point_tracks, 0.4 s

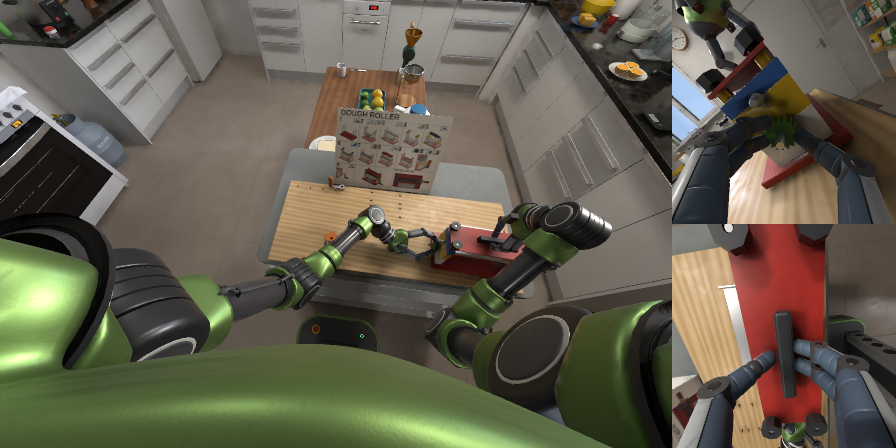R 483 47 672, 0 47 88, -19 87 -46, 18, tips 0 -17 145, 12 18 147, -12 18 147. L 334 77 776, 99 14 -10, -10 95 29, 23, tips 0 19 144, 12 -21 147, -12 -22 146. Base. Head 8 62. Camera 1696, 0 -47 -88
0: (526.1, 219.4, 0.566)
1: (495.2, 233.2, 0.681)
2: (497.0, 244.5, 0.663)
3: (0.000, -0.017, 0.145)
4: (0.012, 0.018, 0.147)
5: (-0.012, 0.018, 0.147)
10: (396.3, 240.3, 0.787)
11: (430.0, 251.0, 0.782)
12: (432.8, 239.5, 0.770)
13: (0.000, 0.019, 0.144)
14: (0.012, -0.021, 0.147)
15: (-0.012, -0.022, 0.146)
base: (0.000, 0.000, 0.000)
head: (0.133, 1.081)

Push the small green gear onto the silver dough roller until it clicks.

0: (526.0, 219.2, 0.566)
1: (495.2, 234.1, 0.679)
2: (496.7, 243.2, 0.665)
3: (0.000, -0.009, 0.146)
4: (0.012, 0.017, 0.147)
10: (397.9, 240.3, 0.787)
11: (432.0, 249.1, 0.780)
12: (433.9, 241.5, 0.772)
13: (0.000, -0.013, 0.127)
14: (0.012, 0.008, 0.134)
15: (-0.012, 0.006, 0.134)
